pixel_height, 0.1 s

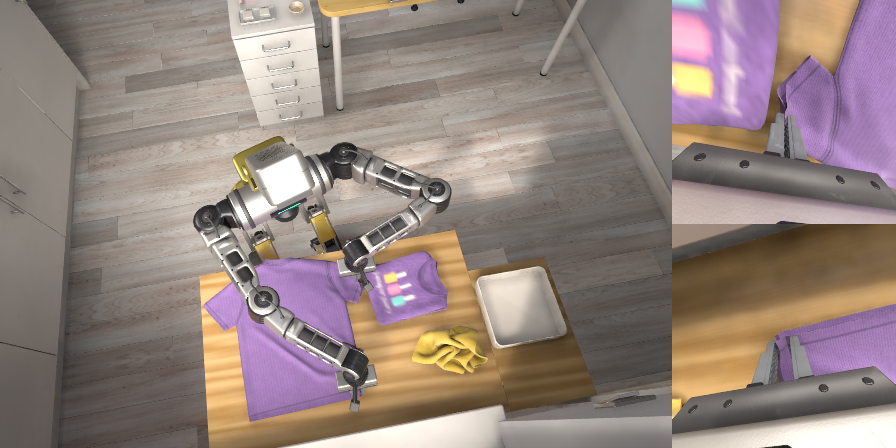R 5 1443 98, 4 97 -24, -98 -1 -18, 18. L 7 1425 447, 0 100 0, -98 0 -18, 3. Base. Camera 1459, -4 91 40, 100 4 0

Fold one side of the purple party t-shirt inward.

R357389011501500499499 L355274034500500500503 B500500500
